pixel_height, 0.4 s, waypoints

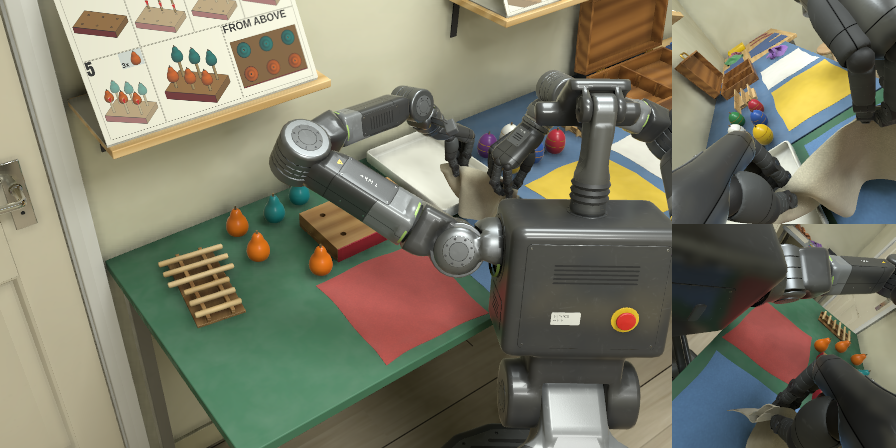R 358 928 1275, 1 100 0, -86 1 -52, 0, tips 16 39 123, 21 54 127, 5 55 125, -13 47 122, -28 49 109. L 274 963 1403, 14 99 -8, -83 7 -55, 0, tips 14 -39 125, 21 -51 126, 2 -47 126, -13 -47 122, -28 -49 109. Base. Camera 1083, 0 62 78, 100 0 0

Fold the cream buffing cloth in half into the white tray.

R510189156500494500499t505535481i497474488m499489495r500500500l500500500 L458157149507497512500t507458477i498523489m503512494r500500500l500500500 B500500500
